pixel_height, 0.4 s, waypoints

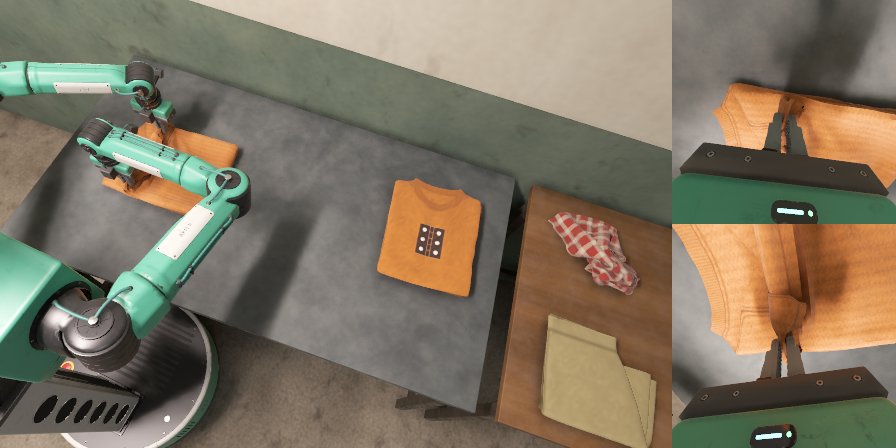R -519 1124 645, 0 100 0, 95 0 -32, 8. L -453 1126 840, 0 100 0, 95 0 -33, 8. Base. Camera 1175, 7 90 42, 100 -8 0

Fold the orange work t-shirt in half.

R126179047500500500499 L161128044501499501497 B500500500
